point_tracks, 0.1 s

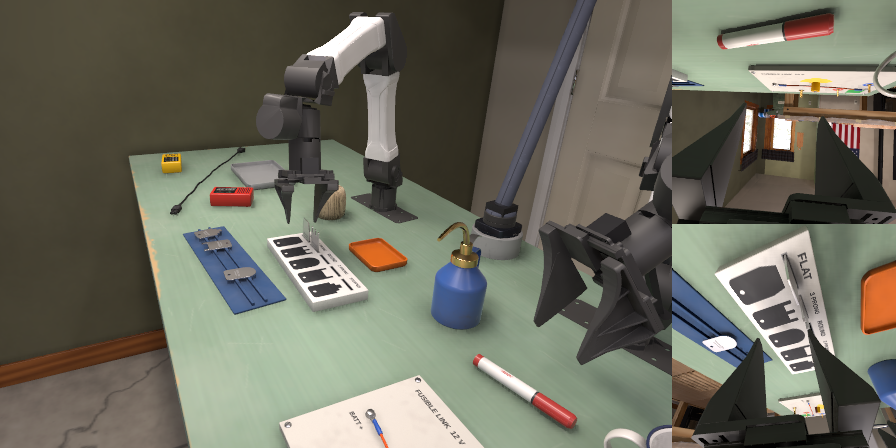R -65 -13 866, 1 99 15, 97 -5 25, 48. L 261 128 522, -80 60 4, 18 31 -94, 75. Camera 423, 3 -91 -40
0: (299.3, 152.2, 0.848)
1: (282.7, 216.8, 0.858)
2: (318.1, 215.3, 0.875)
10: (649.6, 271.9, 0.516)
11: (592.1, 358.6, 0.477)
12: (538.1, 314.0, 0.566)

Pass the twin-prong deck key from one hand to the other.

0: (293.4, 153.6, 0.854)
1: (274.3, 216.9, 0.866)
2: (310.1, 217.4, 0.875)
10: (649.5, 271.9, 0.516)
11: (592.0, 358.6, 0.477)
12: (538.0, 313.9, 0.566)
